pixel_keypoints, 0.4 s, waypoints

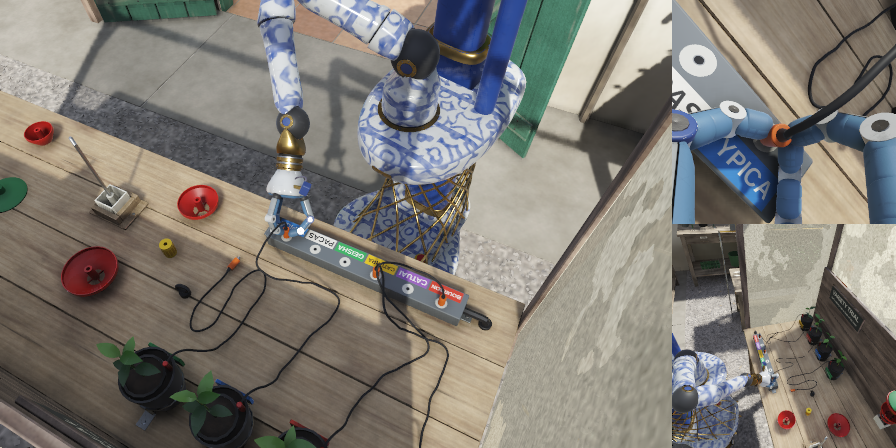R -119 26 1128, -10 99 12, -100 -10 -1, 8, tips 0 -18 133, 9 6 131, -3 7 130. Base. Camera 1805, -4 -55 -83

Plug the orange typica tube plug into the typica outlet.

R450435497453514497438513497t500500499i501501499m501501499 B500500500
